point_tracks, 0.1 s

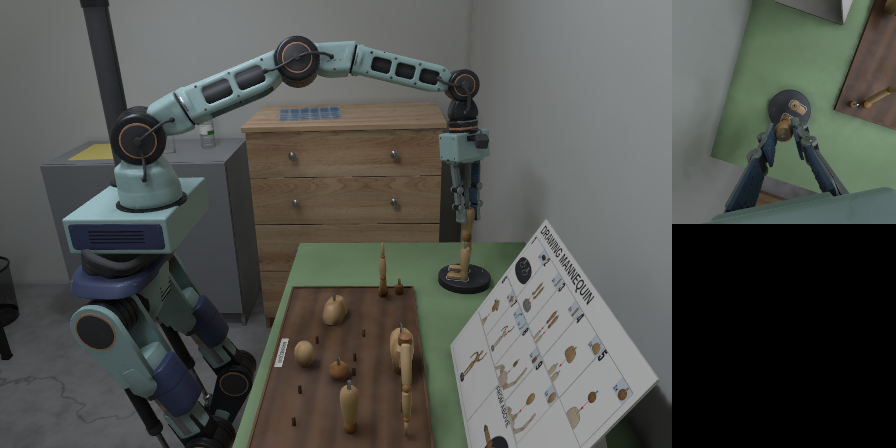R 299 -27 1236, 11 96 24, -87 21 -44, 26. Base. Camera 630, -4 -92 -38
0: (464.1, 158.6, 1.207)
1: (474.8, 209.1, 1.247)
2: (459.2, 213.3, 1.226)
base: (0.000, 0.000, 0.000)

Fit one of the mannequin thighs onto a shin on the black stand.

0: (464.1, 158.5, 1.207)
1: (478.0, 208.2, 1.251)
2: (455.8, 214.1, 1.222)
